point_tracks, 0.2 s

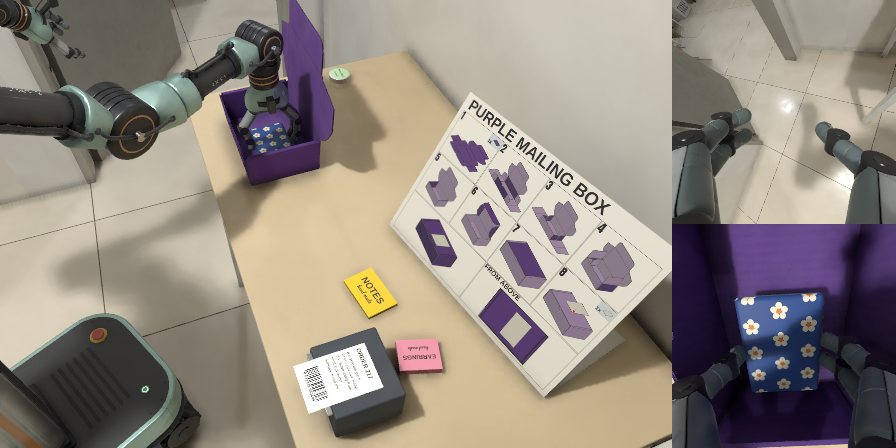R -141 -188 1189, 2 65 76, 94 -28 22, 74, tips 0 -48 146, 12 44 146, -12 44 146. L -647 -445 1306, 24 -1 97, 60 78 -14, 66, tips 0 42 145, 12 -41 147, -12 -41 146. Base. Camera 1623, -1 -65 -76
0: (265.1, 92.7, 1.099)
1: (250.9, 143.2, 1.179)
2: (291.8, 132.8, 1.200)
3: (0.000, -0.048, 0.146)
4: (0.012, 0.044, 0.146)
5: (-0.012, 0.044, 0.146)
10: (29.9, 22.3, 1.190)
11: (78.5, 52.9, 1.300)
12: (59.7, 26.9, 1.312)
13: (0.000, 0.042, 0.145)
14: (0.012, -0.041, 0.147)
15: (-0.012, -0.041, 0.146)
base: (0.000, 0.000, 0.000)

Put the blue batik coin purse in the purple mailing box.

0: (266.1, 101.7, 1.115)
1: (255.5, 150.0, 1.198)
2: (289.6, 141.0, 1.215)
3: (0.000, -0.028, 0.144)
4: (0.012, 0.028, 0.145)
5: (-0.012, 0.028, 0.145)
10: (29.5, 22.4, 1.190)
11: (78.2, 52.9, 1.300)
12: (59.3, 26.9, 1.312)
14: (0.012, -0.042, 0.146)
